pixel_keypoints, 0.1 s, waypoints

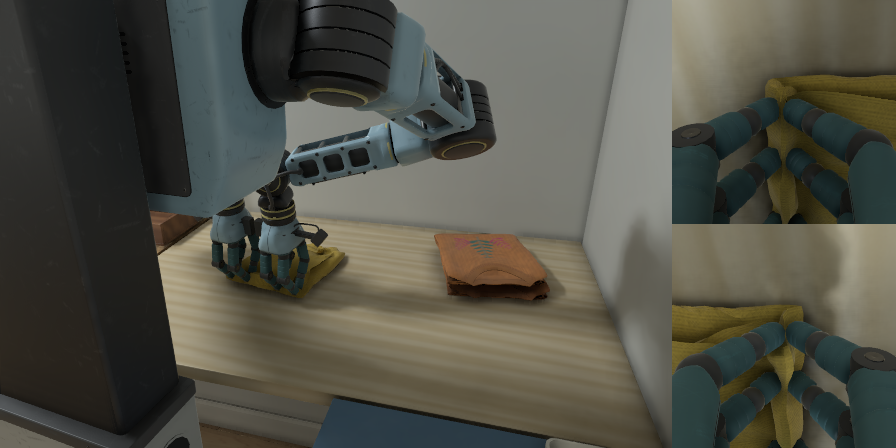R -89 109 906, 7 88 46, -47 44 -77, 0, tips 18 -6 132, 19 9 132, -19 8 132, -19 -9 131. L -185 91 952, 7 88 46, 47 -44 77, 0, tips 18 6 131, 19 -9 132, -19 -8 131, -19 8 131. Base. Camera 465, -2 -93 -38

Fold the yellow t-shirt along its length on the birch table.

R444485495454566495449575495t500532477i500456462m500456462r500541466 L395470496408550496402558496t500470478i500544463m500542465r500459466 B500500500
